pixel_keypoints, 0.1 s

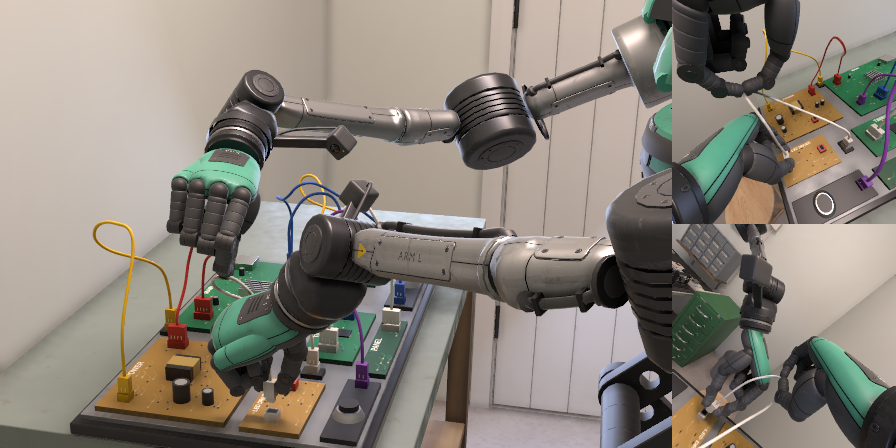R -108 53 900, -17 97 -16, 0 -16 -99, 0, tips 18 38 107, 20 50 108, 6 44 67, -10 41 59, -21 41 54. L -63 151 943, 11 76 64, 96 8 -26, 0, tips 15 -35 124, 16 -57 125, 7 -44 64, -9 -41 57, -21 -40 52. Base. Camera 514, 0 -95 -32

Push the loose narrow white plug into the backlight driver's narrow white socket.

R405397500385587500382584500t500504498i501496498m500500500r500500500l500500499 L420599498441734500425733497t501490497i502509497m500499499r499499499l500500500 B500500500
